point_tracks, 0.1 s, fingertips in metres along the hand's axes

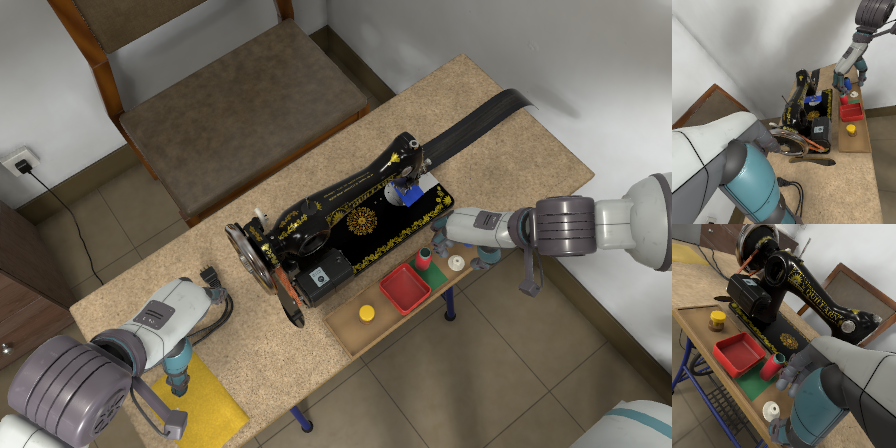R 234 56 1043, 3 41 91, -85 -48 24, 41, tips 21 27 153, 34 88 155, 9 89 154. L -190 157 784, 4 41 91, -31 87 -38, 83, tips 22 14 152, 22 -126 154, 8 -54 93. Base. Camera 1800, -3 -41 -91
0: (473.0, 226.9, 0.934)
1: (475.4, 261.0, 1.036)
2: (446.0, 245.0, 1.051)
3 thumb: (0.021, 0.027, 0.153)
4 index: (0.034, 0.088, 0.155)
5 middle: (0.009, 0.089, 0.154)
10: (173.5, 312.1, 0.675)
11: (183.7, 371.0, 0.764)
12: (213.8, 301.0, 0.804)
13 thumb: (0.022, 0.014, 0.152)
14 index: (0.022, -0.126, 0.154)
15 middle: (0.008, -0.054, 0.093)
base: (0.000, 0.000, 0.000)

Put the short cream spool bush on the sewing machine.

0: (469.9, 231.3, 0.947)
1: (470.4, 263.9, 1.050)
2: (445.6, 249.2, 1.063)
3 thumb: (0.022, 0.031, 0.153)
4 index: (0.034, 0.083, 0.154)
5 middle: (0.009, 0.085, 0.154)
10: (173.6, 311.9, 0.675)
11: (183.8, 370.9, 0.764)
12: (213.9, 300.8, 0.804)
14 index: (0.022, -0.130, 0.153)
15 middle: (0.008, -0.054, 0.094)
